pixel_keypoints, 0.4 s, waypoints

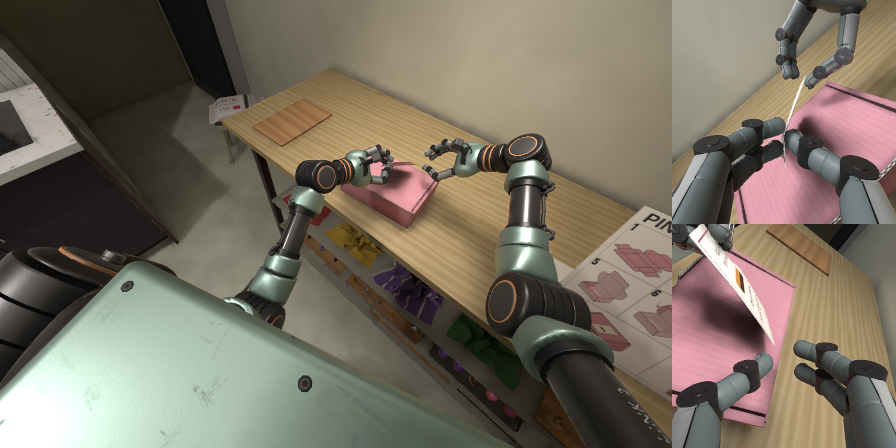R 263 -175 711, -54 -17 82, 36 -93 5, 18, tips 0 -18 146, 12 16 146, -12 16 146. L 137 -162 679, 76 -26 59, 29 96 5, 0, tips 0 8 144, 12 -7 145, -12 -7 146. Base. Camera 626, 0 -56 -83

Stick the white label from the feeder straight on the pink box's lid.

R634403500590417500596394500t500500500i500500500m500500500 L517410515551418512551402506t500498499i500502500m500502499 B500500500
